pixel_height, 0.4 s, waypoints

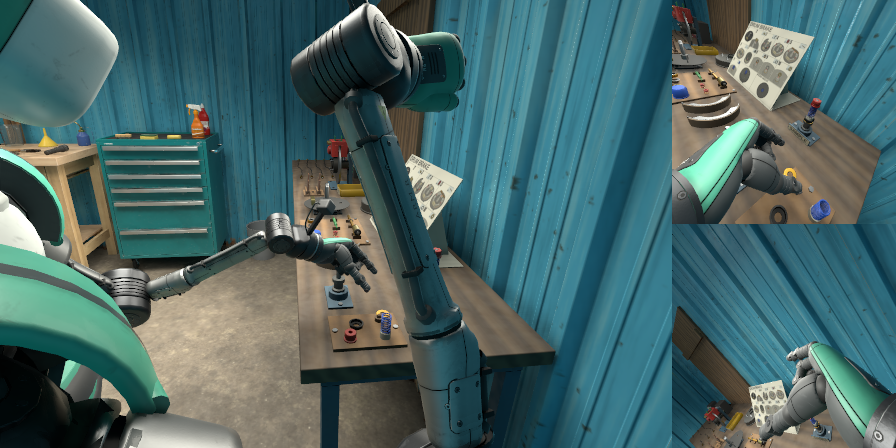R 89 -23 484, -8 17 98, 97 -21 11, 72, tips 15 -12 123, 15 106 124, 6 43 74, -10 40 66, -21 39 59. L 76 370 677, 71 67 -22, -31 1 -95, 40, tips 14 -11 127, 14 -87 128, 6 -43 74, -10 -40 66, -22 -39 59. Camera 475, 1 35 94, 100 -2 0

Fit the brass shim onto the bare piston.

R406075497500500500499t500500500i500500500m500500500r500500500l500500500 L367275105500500500531t501523496i502482496m500500500r500500500l500500500
